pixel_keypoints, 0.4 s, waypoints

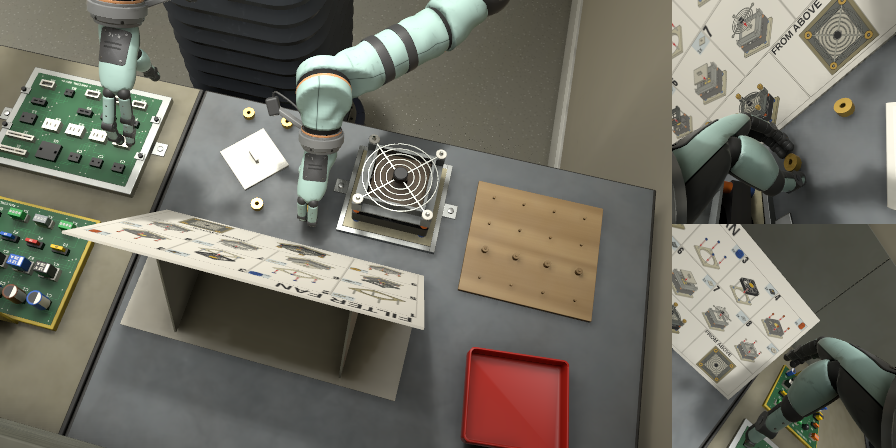R -250 -150 814, 0 39 92, -25 89 -38, 81, tips 13 -10 103, 18 89 104, 3 90 105. L -39 -31 1010, 0 39 92, 10 -91 39, 27, tips 13 -19 105, 20 -59 105, 6 -59 105. Base. Camera 933, 0 -39 -92

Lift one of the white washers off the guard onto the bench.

R274232500 L472408487475445487473481489t500500500i500501500m500500500 B500500500
